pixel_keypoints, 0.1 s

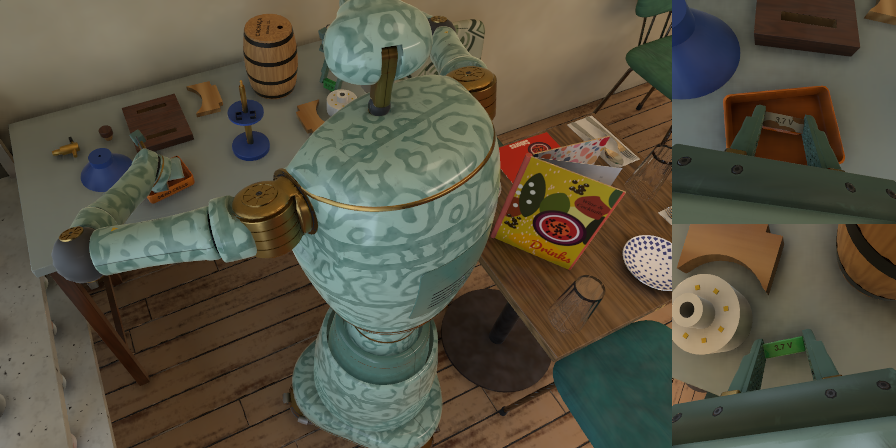R -15 -413 1549, -30 84 46, -81 -48 34, 43. L -432 -125 1322, -20 -6 98, 96 -22 18, 43. Base. Camera 1850, 2 -59 -81

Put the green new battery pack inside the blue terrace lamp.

R506225498501291499486280497 L320422501337422501316429502 B500500500
